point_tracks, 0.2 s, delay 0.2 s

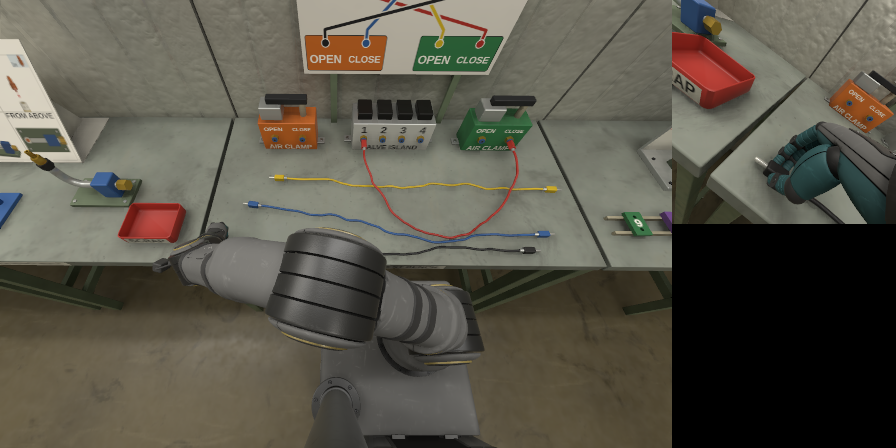R -285 55 653, -21 46 86, 1 -88 47, 9, tips 13 30 103, 18 51 104, 4 52 104. Base. Head 0 62. Camera 618, 0 -47 -88
0: (209.1, 222.9, 0.550)
1: (217.5, 250.8, 0.646)
2: (220.0, 239.9, 0.660)
3: (0.013, 0.030, 0.103)
4: (0.018, 0.051, 0.104)
5: (0.004, 0.052, 0.104)
base: (0.000, 0.000, 0.000)
head: (0.001, 1.083)

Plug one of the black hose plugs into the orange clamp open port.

0: (208.9, 190.1, 0.521)
1: (213.6, 222.9, 0.617)
2: (217.1, 215.8, 0.627)
3: (0.017, 0.056, 0.090)
4: (0.017, 0.031, 0.095)
5: (0.004, 0.041, 0.100)
head: (0.000, 1.082)
